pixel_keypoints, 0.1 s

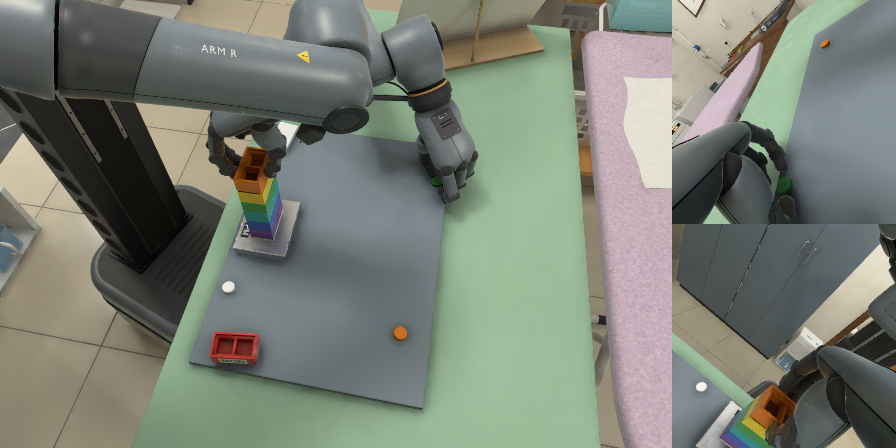R -107 -74 666, 3 55 83, -99 -11 11, 27, tips 17 25 123, 26 70 124, 6 69 124, -14 43 57. L 166 -66 837, 11 52 85, -49 -72 50, 14, tips 17 -25 108, 26 -68 109, 6 -43 74, -13 -40 66. Base. Camera 674, -2 -55 -83

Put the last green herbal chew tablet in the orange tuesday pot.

R401318515430423514406419511t506537484i499481494m500481492r500500500 L605367504594427505607452502t501501500i500500501m500500500r500500500 B500500500
